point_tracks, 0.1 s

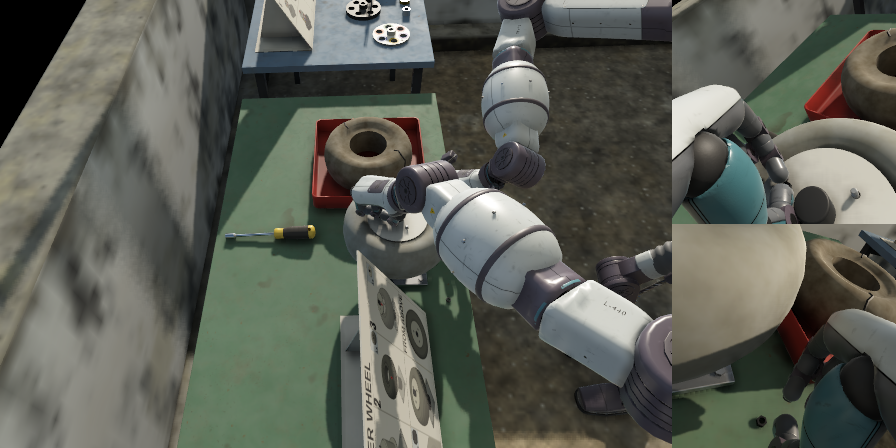R 272 -19 1265, -4 68 73, -75 -50 43, 6, tips 25 39 133, 26 77 135, 9 54 93. L 93 -14 1095, 12 50 86, 85 39 -35, 0, tips 25 -46 134, 28 -70 136, 9 -56 79. Base. Camera 1043, -4 -60 -80
0: (454.2, 179.7, 1.178)
1: (448.2, 218.1, 1.260)
2: (439.5, 213.0, 1.270)
3: (0.025, 0.039, 0.133)
4: (0.026, 0.077, 0.135)
5: (0.009, 0.054, 0.093)
10: (375.2, 185.2, 0.992)
11: (382.3, 218.3, 1.091)
12: (374.1, 214.7, 1.098)
13: (0.025, -0.046, 0.134)
14: (0.028, -0.070, 0.136)
15: (0.009, -0.056, 0.079)
base: (0.000, 0.000, 0.000)

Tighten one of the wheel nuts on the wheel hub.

0: (454.2, 179.7, 1.177)
1: (448.2, 218.1, 1.259)
2: (439.6, 213.0, 1.270)
3: (0.025, 0.039, 0.132)
4: (0.027, 0.076, 0.135)
5: (0.008, 0.054, 0.093)
10: (375.1, 185.2, 0.992)
11: (382.3, 218.3, 1.091)
12: (374.2, 214.7, 1.098)
13: (0.026, -0.054, 0.129)
14: (0.029, -0.061, 0.131)
